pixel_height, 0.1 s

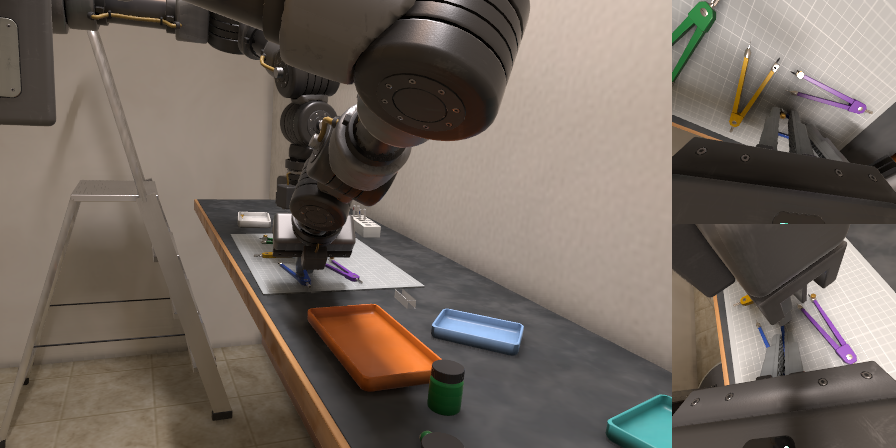R -33 238 797, -12 67 73, 99 0 17, 5. L -40 231 843, 0 100 0, 59 0 -81, 14. Base. Camera 257, 1 21 98, 100 -6 0

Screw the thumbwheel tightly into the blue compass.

R304264018500500500496 L302252025500436500500 B500500500
